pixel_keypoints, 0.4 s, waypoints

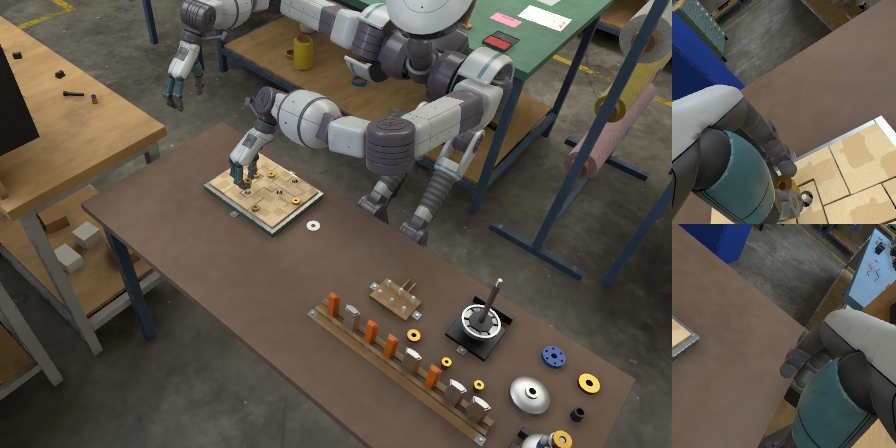R -470 -404 1745, -6 67 74, -50 62 -61, 79, tips 21 8 153, 30 108 155, 6 107 155. L -273 -139 1674, -5 67 74, 57 -58 58, 15, tips 23 -38 153, 30 -73 154, 6 -74 154. Base. Camera 1243, 6 -68 -73

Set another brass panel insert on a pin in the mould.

R347260500364298501341322498t500500500i500500500m500500500 L407390506411432503408437508t501491498i500506498m500503499 B500500500
